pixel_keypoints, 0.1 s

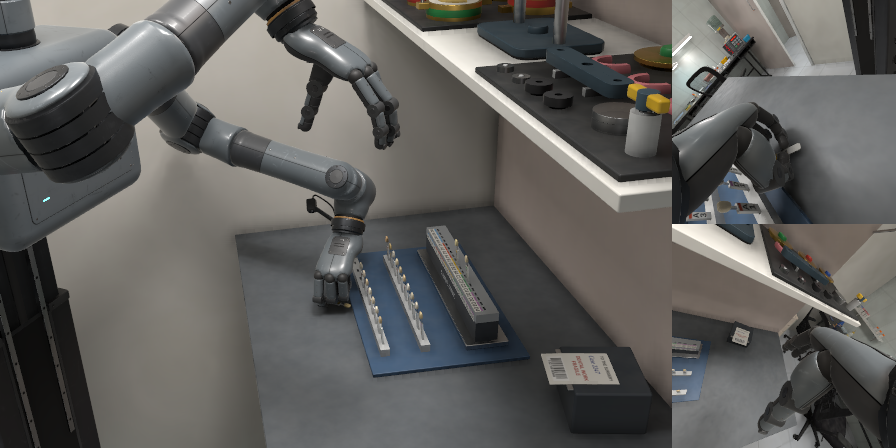R 14 -125 1012, 4 90 44, 91 15 -38, 96, tips 17 -13 122, 29 106 123, 6 107 125, -18 107 121. L -8 151 1502, 4 90 44, 33 -43 84, 0, tips 17 -34 108, 25 -54 109, 6 -45 66, -13 -42 58. Base. Camera 804, -4 -90 -44

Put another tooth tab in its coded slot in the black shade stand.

R507214500 L490535498495614498490621499t501495498i500505497m500500500r500500500
